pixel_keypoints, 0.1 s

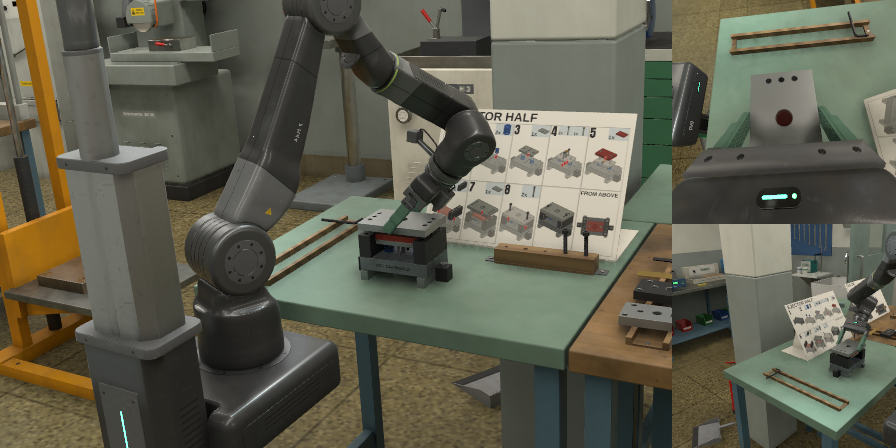R 131 -11 1696, -51 64 58, 51 -31 80, 96. Base. Camera 652, -8 -95 -31

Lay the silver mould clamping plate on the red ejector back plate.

R600431500552505503577480498 B500500500
